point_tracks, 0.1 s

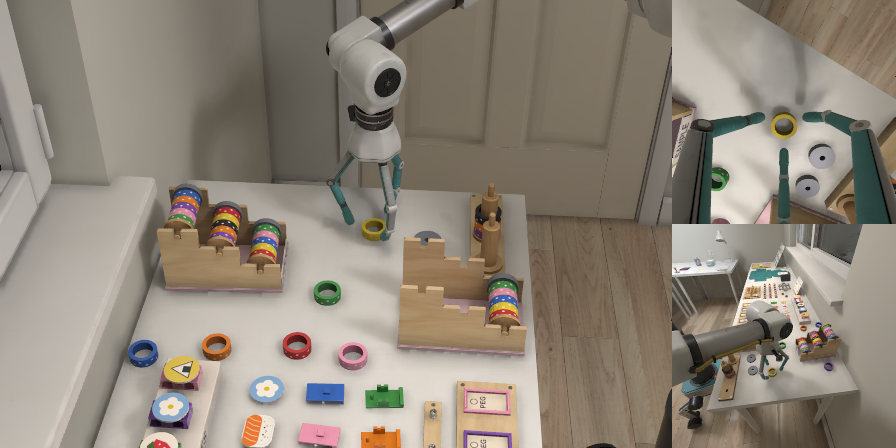R 65 -6 1701, 2 77 64, 99 7 -12, 66, tips 0 -40 200, 34 19 199, -34 20 200. Base. Camera 1115, -2 -77 -64
0: (373.3, 162.4, 1.624)
1: (348.1, 217.7, 1.706)
2: (398.6, 221.1, 1.696)
3: (0.000, -0.040, 0.200)
4: (0.034, 0.019, 0.199)
5: (-0.034, 0.020, 0.200)
base: (0.000, 0.000, 0.000)

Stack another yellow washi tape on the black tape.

0: (374.0, 165.1, 1.628)
1: (349.6, 220.2, 1.710)
2: (398.2, 223.6, 1.700)
3: (0.000, -0.037, 0.200)
4: (0.032, 0.018, 0.199)
5: (-0.031, 0.018, 0.200)
